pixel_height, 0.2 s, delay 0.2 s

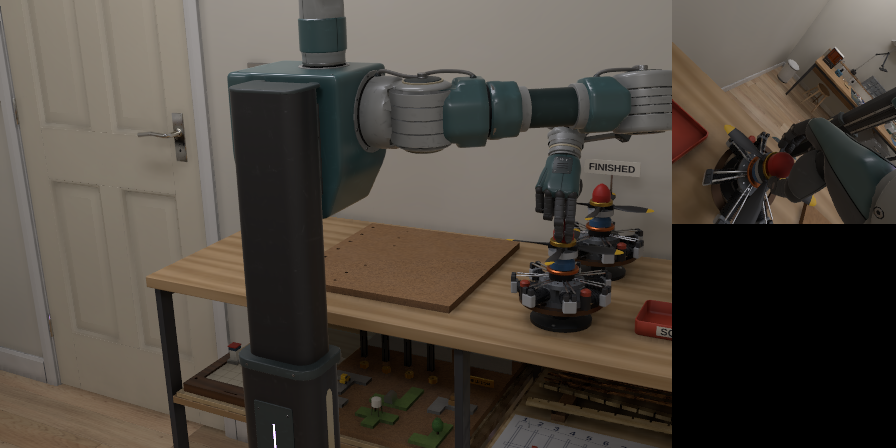R 403 512 1513, -2 100 1, -35 0 -94, 44, tips 15 17 125, 23 76 125, 7 76 126, -10 40 66, -21 39 59. Base. Camera 695, -1 30 95, 100 5 0

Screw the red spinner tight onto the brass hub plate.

R565230183499509499487t500504500i500493500m500490500r500500500l500500500 B500500500
